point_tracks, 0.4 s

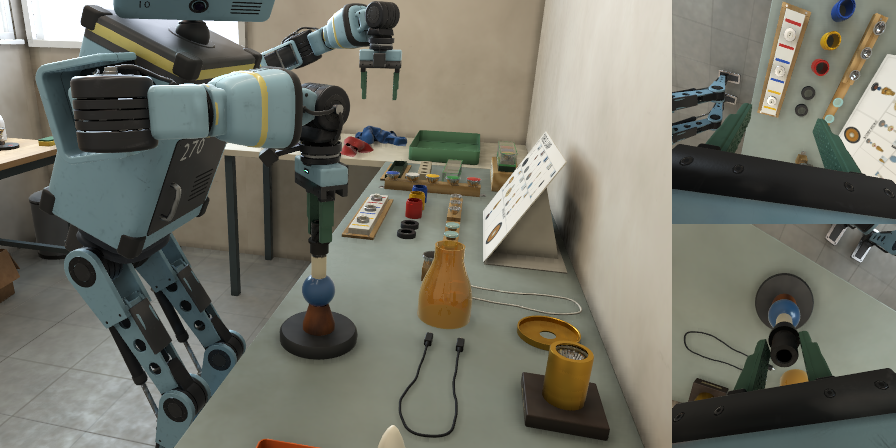R -27 12 932, -2 94 33, -43 -30 85, 36. L 121 -359 1535, -1 94 33, 98 7 -17, 74. Base. Camera 529, 2 -94 -33
0: (319.3, 160.4, 0.892)
1: (325.8, 235.3, 0.908)
2: (312.2, 224.9, 0.956)
10: (380.1, 49.0, 1.496)
11: (395.3, 94.7, 1.527)
12: (361.6, 93.5, 1.543)
base: (0.000, 0.000, 0.000)

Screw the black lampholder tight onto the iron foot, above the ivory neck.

0: (319.1, 160.7, 0.893)
1: (320.8, 232.1, 0.924)
2: (316.5, 228.3, 0.941)
10: (380.1, 48.9, 1.495)
11: (395.3, 94.6, 1.527)
12: (361.7, 93.5, 1.543)
